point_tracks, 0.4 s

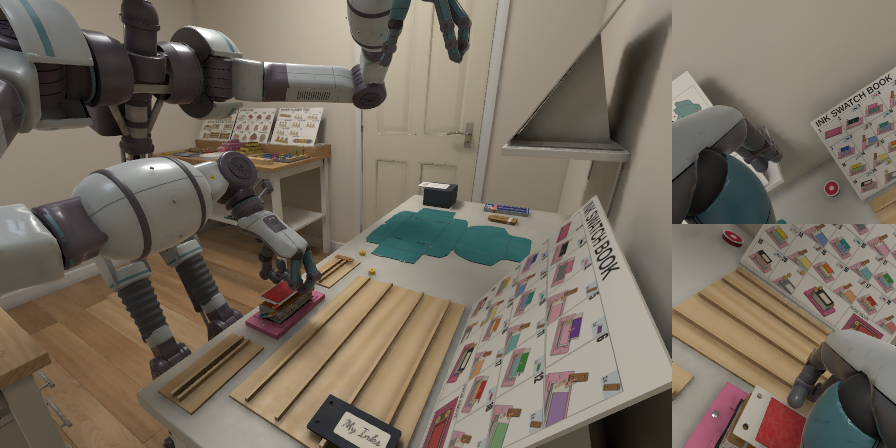R -99 134 662, 0 94 34, 84 19 -51, 27, tips 24 25 134, 25 90 135, 8 55 84. L 166 -338 639, 2 93 36, -84 -18 51, 119, tips 22 14 152, 30 -130 154, 6 -130 154. Base. Camera 412, -2 -93 -36
0: (284.1, 234.0, 0.621)
1: (278.6, 284.5, 0.674)
2: (295.9, 291.1, 0.650)
3: (0.024, 0.025, 0.134)
4: (0.025, 0.090, 0.135)
5: (0.008, 0.055, 0.084)
10: (422.8, -18.4, 0.596)
11: (386.0, 57.0, 0.674)
12: (454.0, 50.4, 0.603)
13: (0.022, 0.014, 0.152)
14: (0.030, -0.130, 0.154)
15: (0.006, -0.130, 0.154)
base: (0.000, 0.000, 0.000)

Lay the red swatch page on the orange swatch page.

0: (284.2, 236.4, 0.623)
1: (281.5, 287.6, 0.672)
2: (293.2, 292.1, 0.656)
3: (0.025, 0.029, 0.133)
4: (0.026, 0.085, 0.134)
5: (0.008, 0.054, 0.085)
10: (422.7, -18.4, 0.596)
11: (386.0, 57.0, 0.674)
12: (454.0, 50.4, 0.603)
